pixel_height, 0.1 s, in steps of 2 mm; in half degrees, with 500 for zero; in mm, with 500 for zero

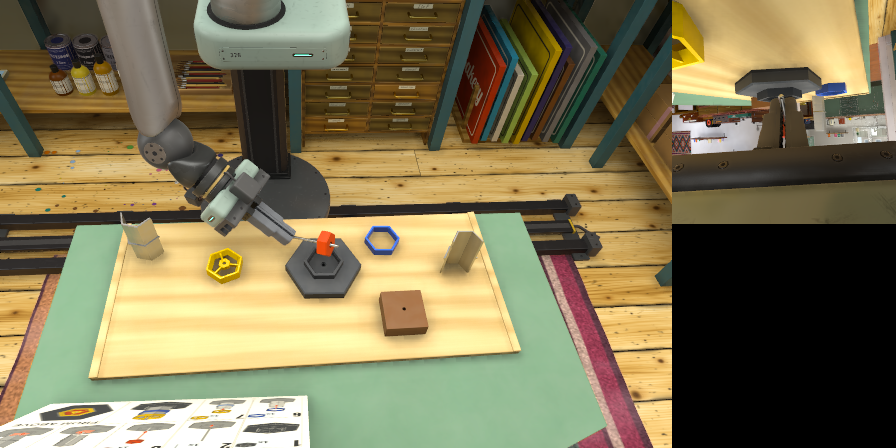R -49 606 454, 78 55 -31, 37 0 93, 3. Camera 1401, 4 78 62, 100 -5 0

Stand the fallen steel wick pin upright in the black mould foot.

R277238404501495502497
